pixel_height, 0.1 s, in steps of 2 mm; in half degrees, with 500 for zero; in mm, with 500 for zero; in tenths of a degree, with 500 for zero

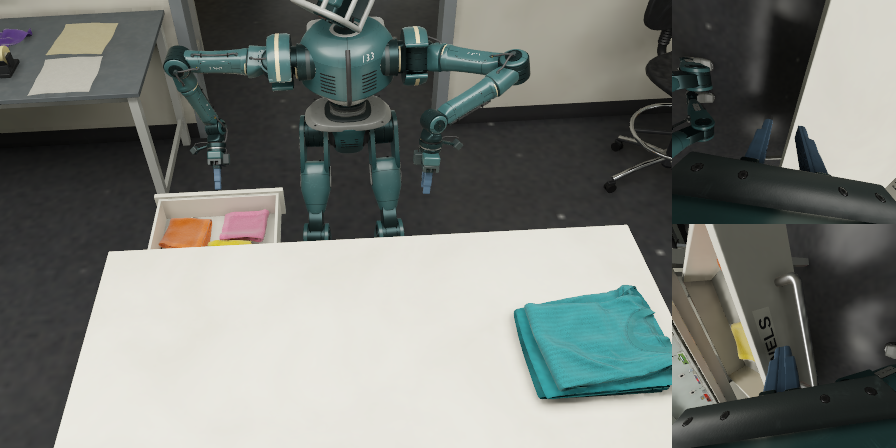R -482 1561 1745, 1 71 -70, -3 70 71, 0. L 218 1350 1480, -8 96 -26, 1 -26 -97, 33. Base. Camera 2281, -3 71 70, 100 4 0

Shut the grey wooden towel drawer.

R217187360 L425185466 B500500500
